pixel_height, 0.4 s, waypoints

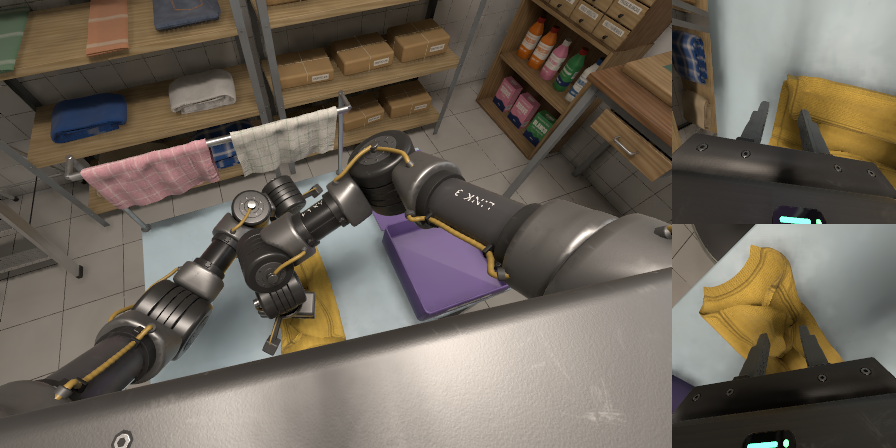R -101 722 176, -2 100 6, -100 -2 1, 42. L -132 733 434, -11 95 29, 33 31 -89, 42. Base. Head -12 60. Camera 788, 0 87 50, 100 0 0

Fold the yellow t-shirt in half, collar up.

R332309081494552511500 L255252079501500500500 B500500500 E499500
